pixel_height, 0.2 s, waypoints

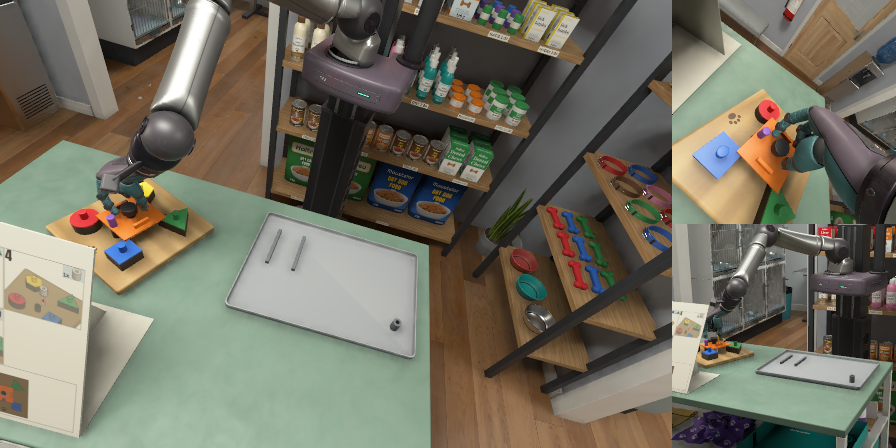R -310 554 485, 0 100 0, -95 0 32, 11, tips -4 29 125, 33 66 125, 6 44 72, -10 41 64, -21 40 57. Base. Camera 633, 15 72 68, 98 -21 0

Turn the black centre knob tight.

R128206079500499500489t510510499i494489498m500500500r500500500l500500500 B500501500
